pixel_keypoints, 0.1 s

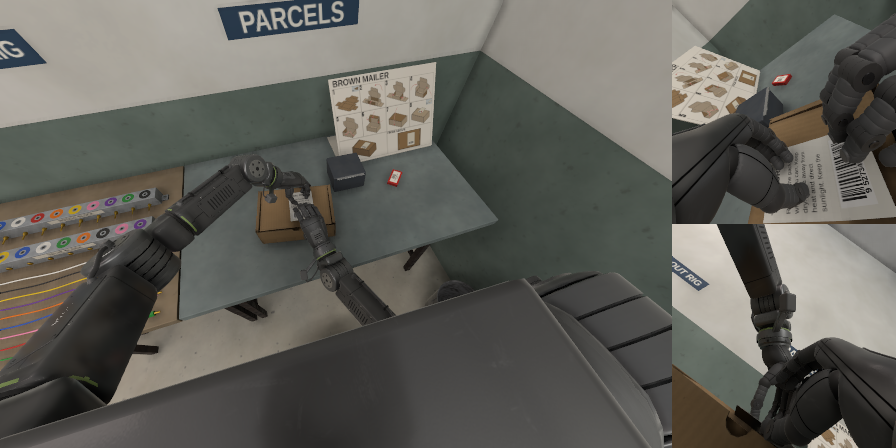R -105 -23 652, -46 -51 73, -17 -75 -64, 38, tips 10 12 104, 18 63 105, 4 63 105, -11 63 102, -23 65 92. L -114 -82 713, 7 53 84, -81 52 -26, 26, tips 17 -20 105, 17 -58 105, 3 -59 105, -10 -59 102, -23 -61 92. Base. Head -16 58. Camera 662, 0 -52 -85

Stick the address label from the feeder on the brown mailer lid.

R480533473467510482460483473t502497500i500500500m500500500r500500500l500499499 L454424506457470506470459506t494500500i500501500m499499501r500500500l500499500 B500500500
